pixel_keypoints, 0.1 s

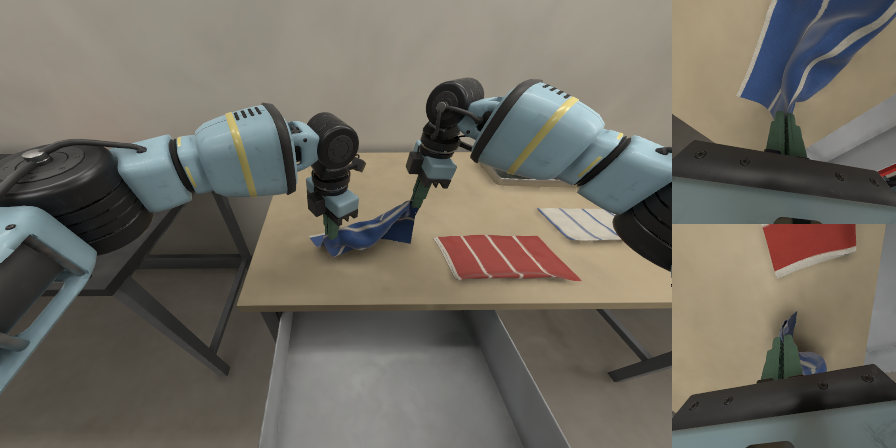R 187 -54 522, -6 72 69, 1 69 -73, 3. L -10 18 500, -1 73 69, 59 56 -58, 2. Base. Head 0 43. Camera 1289, 0 -73 -68

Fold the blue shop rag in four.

R598385491578454497581465487 L489432492492504497489498491 B500500500 E500501
